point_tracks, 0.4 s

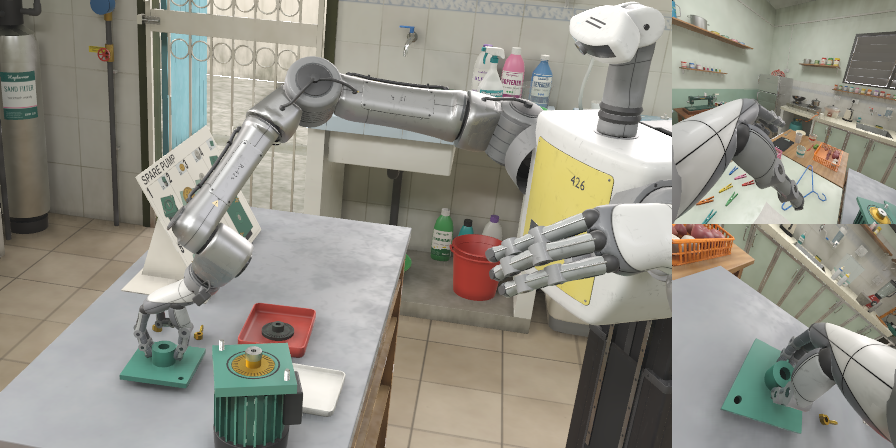R -307 226 1449, -7 92 38, -96 -16 23, 34, tips 14 25 134, 26 76 135, 7 75 135, -11 43 66. L 197 40 808, -71 39 59, 66 9 74, 104, tips 9 10 133, 25 -112 135, 7 -113 135, -11 -113 131. Base. Camera 818, 6 -92 -38
0: (162.5, 289.4, 1.404)
1: (177.3, 352.3, 1.443)
2: (149.7, 346.3, 1.456)
3: (0.014, 0.025, 0.134)
4: (0.026, 0.076, 0.135)
5: (0.007, 0.075, 0.135)
6: (-0.011, 0.043, 0.066)
10: (645.7, 216.6, 0.737)
11: (561.4, 267.0, 0.854)
12: (501.2, 259.8, 0.762)
13: (0.009, 0.010, 0.133)
14: (0.025, -0.112, 0.135)
15: (0.007, -0.113, 0.135)
16: (-0.011, -0.113, 0.131)
base: (0.000, 0.000, 0.000)

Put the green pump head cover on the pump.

0: (197.1, 255.6, 1.371)
1: (193.4, 322.4, 1.402)
2: (172.5, 315.4, 1.407)
3: (0.017, 0.059, 0.122)
4: (0.024, 0.059, 0.131)
5: (0.006, 0.059, 0.129)
6: (-0.011, 0.044, 0.062)
10: (647.5, 216.4, 0.737)
11: (562.8, 266.7, 0.854)
12: (502.9, 259.4, 0.762)
